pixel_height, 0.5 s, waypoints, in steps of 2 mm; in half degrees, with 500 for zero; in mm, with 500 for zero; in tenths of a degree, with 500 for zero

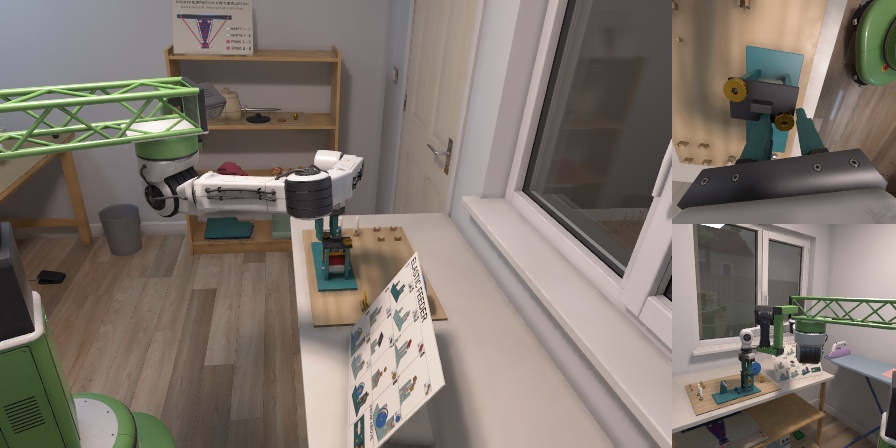R -6 697 1234, 0 100 0, -90 0 -44, 35. Base. Camera 1659, 2 47 88, 100 -3 0

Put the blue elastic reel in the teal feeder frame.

R325229489500499500497 B500500500
